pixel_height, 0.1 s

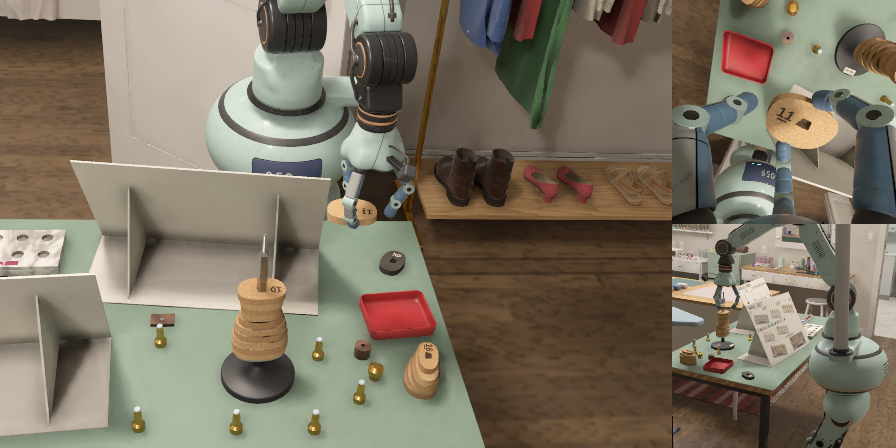R 114 726 1054, 1 100 -1, -100 1 0, 61, tips 0 -37 146, 34 19 147, -34 19 146. Base. Camera 991, 5 58 81, 100 -9 0

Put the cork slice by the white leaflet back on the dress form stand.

R342196296501494501485t500500500i490499498m509500498
